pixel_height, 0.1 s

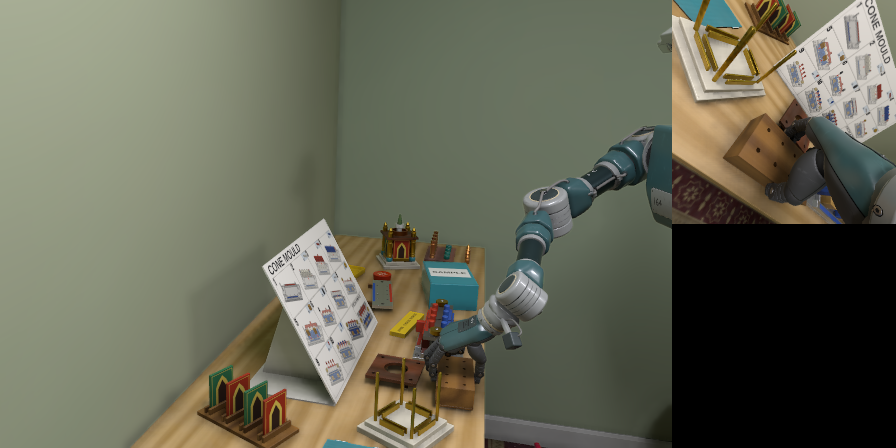R 258 578 1122, 5 97 26, -98 0 19, 66, tips 15 7 124, 24 88 125, 6 88 125, -10 43 56, -22 42 51. Base. Camera 617, 1 24 97, 100 -3 0

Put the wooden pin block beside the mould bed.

R455376034500500500485t501527496i499487500m500486498r500499500l501499500 B500500500
